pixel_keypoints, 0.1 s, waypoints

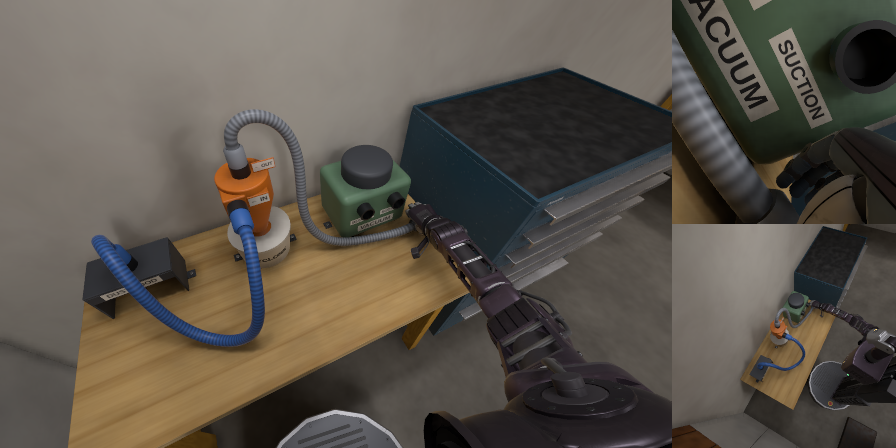R 242 -2 845, 21 24 95, -43 -85 31, 50, tips 13 10 105, 17 72 105, 4 73 105, -10 73 102, -23 75 92. Base. Head -15 50. Camera 676, 0 -64 -77

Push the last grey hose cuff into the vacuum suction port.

R582482510583506515576490504t500512500i500485500m500484500r500484500l500486500 B501500500 E502500
